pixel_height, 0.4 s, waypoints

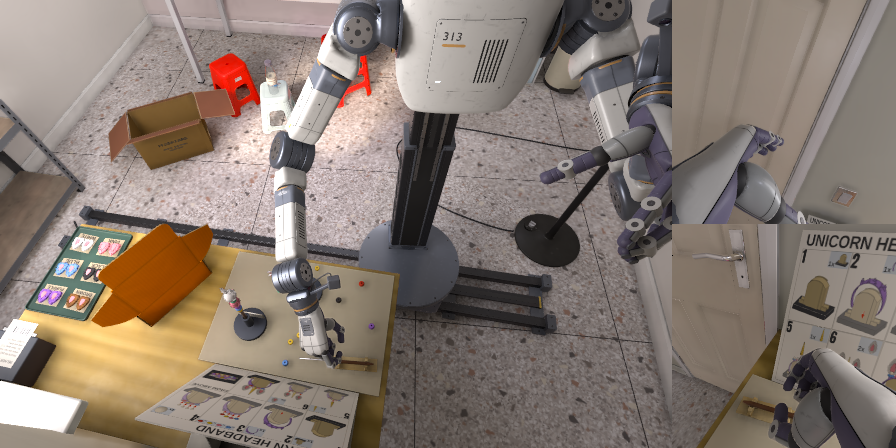R -31 930 248, 55 83 -8, -14 0 -99, 8, tips 18 30 106, 18 63 107, 6 43 74, -10 40 66, -21 39 59. L 258 355 245, -81 46 -37, -28 25 93, 96, tips 15 12 123, 21 -106 124, 4 -106 125, -13 -107 122, -28 -104 102. Base. Camera 1032, -4 84 54, 100 5 0

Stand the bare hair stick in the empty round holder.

R345362017500495503501t500500500i500500500m500500500r500500500l500500499 L586204678500500500500m500500500 B500500500
